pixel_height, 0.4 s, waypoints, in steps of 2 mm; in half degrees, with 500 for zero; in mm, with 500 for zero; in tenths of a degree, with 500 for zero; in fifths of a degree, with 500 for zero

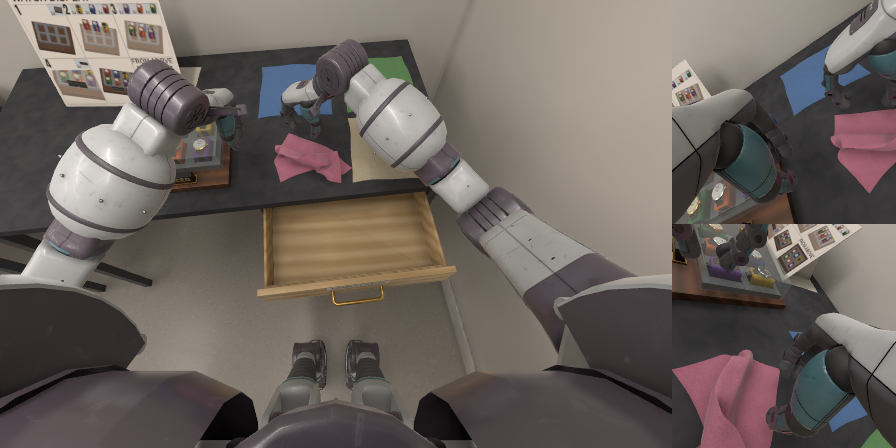R -93 596 569, 0 100 1, -81 0 59, 52, tips 22 22 153, 30 94 155, 6 94 154. L -249 526 470, 1 100 1, 13 1 -99, 19, tips 21 -38 153, 30 -78 154, 6 -78 154. Base. Head 0 66. Camera 1522, 0 91 41, 100 0 0

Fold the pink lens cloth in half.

R296132447500476501508t499495500i500504500m500504500 L231141498500500500510t500504500i500496500m500496500 E499500
